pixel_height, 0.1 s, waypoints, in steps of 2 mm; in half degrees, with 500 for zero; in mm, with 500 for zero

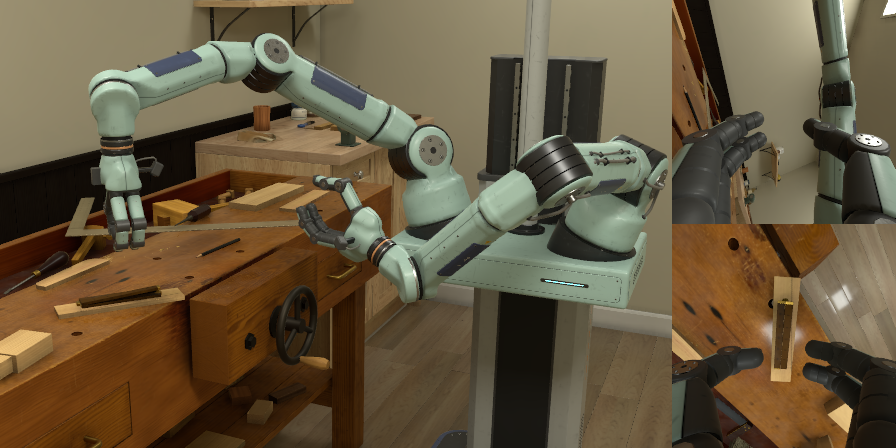R -406 473 1586, 0 100 -1, 45 0 -89, 47, tips 0 -36 158, 15 34 160, -15 34 160. L -41 415 1727, -69 -42 58, 32 -91 -27, 50, tips 0 37 177, 15 -36 178, -15 -35 178. Camera 1455, 0 26 96, 100 0 0

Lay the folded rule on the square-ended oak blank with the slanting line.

R125238496500500499500t500500501i500500500m500499500 L314197520499500499501t500500500i500499500m500499500
